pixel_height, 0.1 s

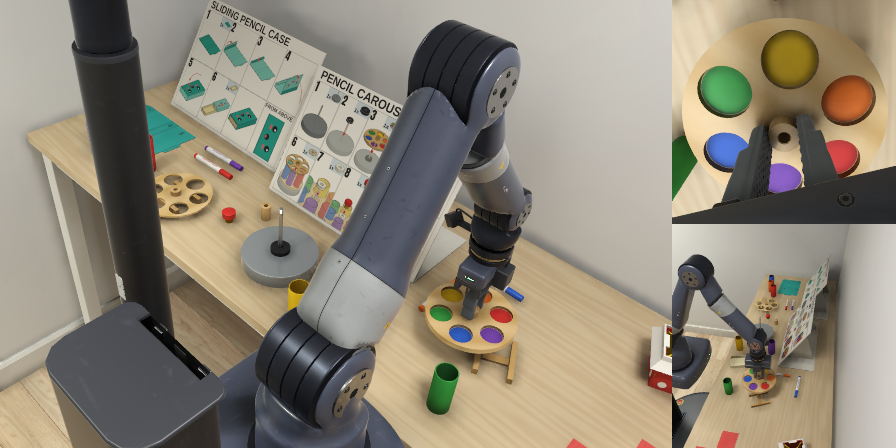R 293 807 784, 0 100 -1, 61 1 79, 23. Base. Camera 907, 5 63 77, 100 -7 0

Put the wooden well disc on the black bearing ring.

R446285120500511500489 B500500500
